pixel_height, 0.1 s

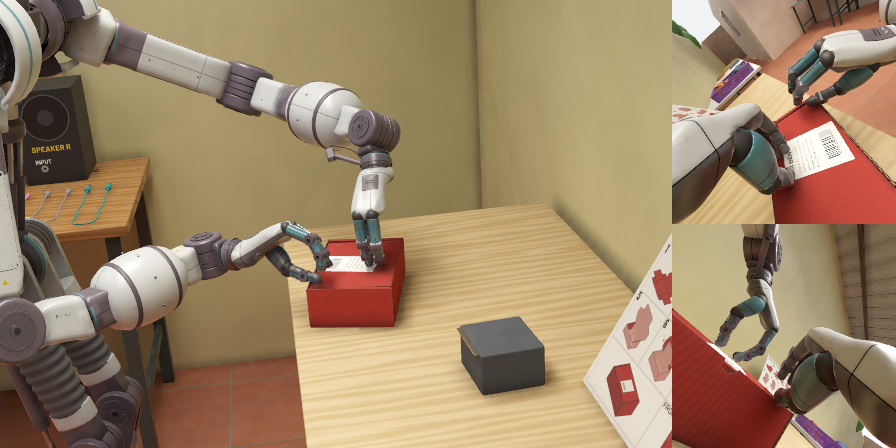R -97 713 1673, 74 47 -49, 49 -87 -9, 16, tips 21 41 153, 30 77 154, 6 77 154. L 15 720 1752, 6 100 -3, 13 2 99, 26, tips 23 -36 153, 30 -82 154, 5 -83 155. Base. Camera 823, -3 35 94, 100 8 0

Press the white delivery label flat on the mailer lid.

R317270107500500500511t500489502i500499500m500500500 L373253100500500500508t496507501i500500500m500500500 B500500500
